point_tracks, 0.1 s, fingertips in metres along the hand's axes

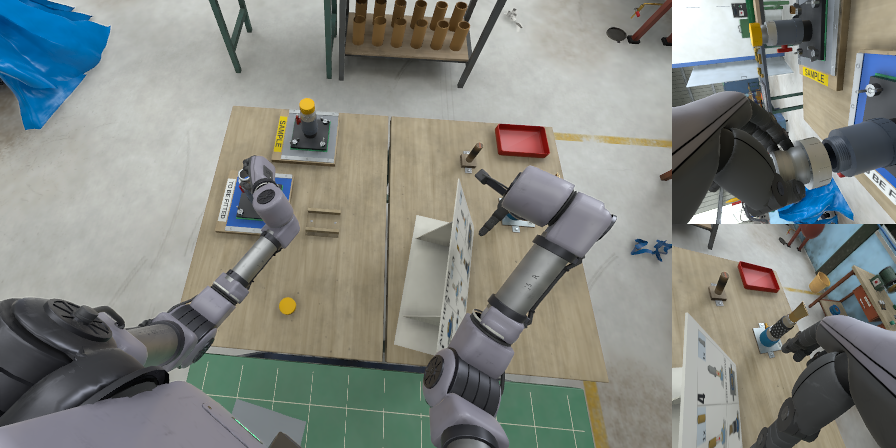R 367 -15 657, -4 48 88, 80 -51 32, 96, tips 15 -12 123, 26 105 124, 5 106 125, -16 106 122, -40 102 103. L -251 -135 841, -78 -6 63, -34 88 -34, 32, tips 15 -22 124, 22 -70 126, 5 -69 125, -12 -43 56, -28 -40 51. Base. Camera 924, 0 -36 -93
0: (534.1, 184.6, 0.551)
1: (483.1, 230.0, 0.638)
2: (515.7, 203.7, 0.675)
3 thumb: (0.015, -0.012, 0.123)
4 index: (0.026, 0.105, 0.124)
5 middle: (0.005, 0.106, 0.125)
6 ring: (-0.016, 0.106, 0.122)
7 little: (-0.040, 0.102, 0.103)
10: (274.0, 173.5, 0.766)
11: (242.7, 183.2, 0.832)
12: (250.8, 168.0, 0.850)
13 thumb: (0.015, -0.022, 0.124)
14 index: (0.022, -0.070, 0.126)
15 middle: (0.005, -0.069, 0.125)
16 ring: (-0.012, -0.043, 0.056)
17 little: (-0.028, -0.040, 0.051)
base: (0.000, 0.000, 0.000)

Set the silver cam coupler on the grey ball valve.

0: (534.1, 184.6, 0.551)
1: (483.1, 229.9, 0.638)
2: (515.7, 203.7, 0.675)
10: (273.4, 173.3, 0.766)
11: (244.2, 181.4, 0.837)
12: (249.9, 170.6, 0.850)
13 thumb: (0.022, -0.067, 0.104)
14 index: (0.020, -0.045, 0.117)
15 middle: (0.005, -0.046, 0.115)
17 little: (-0.028, -0.041, 0.051)
